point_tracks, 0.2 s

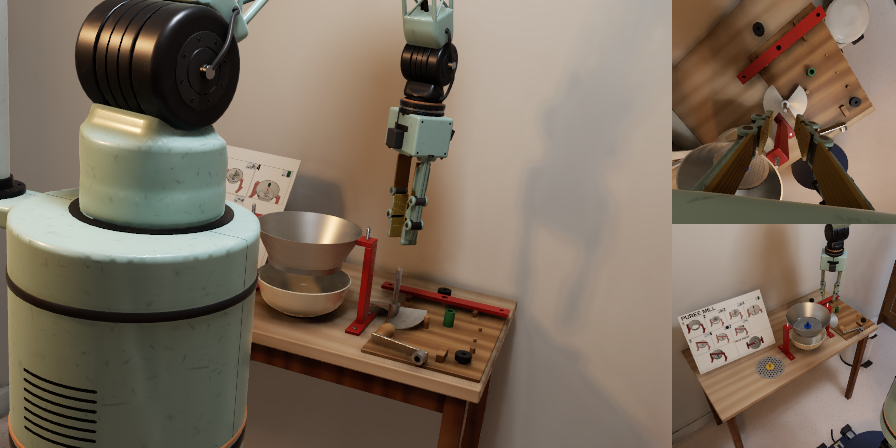R 137 11 1537, -12 95 28, 41 30 -86, 42. Camera 623, 11 -95 -28
0: (411.0, 171.2, 1.504)
1: (394.8, 223.7, 1.563)
2: (409.5, 233.0, 1.510)

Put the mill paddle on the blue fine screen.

0: (409.7, 185.6, 1.511)
1: (394.8, 237.4, 1.571)
2: (409.4, 247.1, 1.518)
